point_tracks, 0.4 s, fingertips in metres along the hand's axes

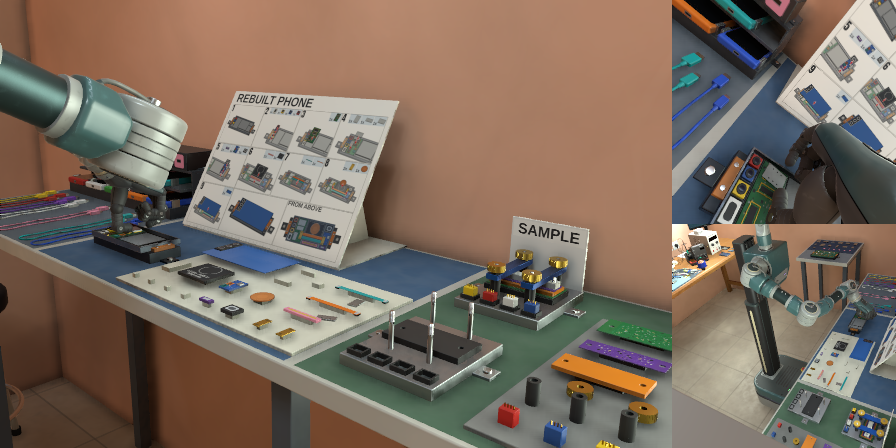R -358 15 1181, -2 97 24, 67 -17 72, 16, tips 17 25 106, 17 68 108, 7 43 74, -10 41 66, -22 39 60. Base. Camera 332, 1 -97 -25
0: (135.3, 166.2, 1.152)
1: (130.3, 233.0, 1.168)
2: (147.7, 229.5, 1.194)
3 thumb: (0.017, 0.025, 0.106)
4 index: (0.017, 0.068, 0.108)
5 middle: (0.007, 0.043, 0.074)
6 ring: (-0.010, 0.041, 0.066)
7 little: (-0.022, 0.039, 0.060)
base: (0.000, 0.000, 0.000)

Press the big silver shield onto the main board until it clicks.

0: (136.4, 166.1, 1.154)
1: (131.4, 232.9, 1.170)
2: (148.7, 229.4, 1.196)
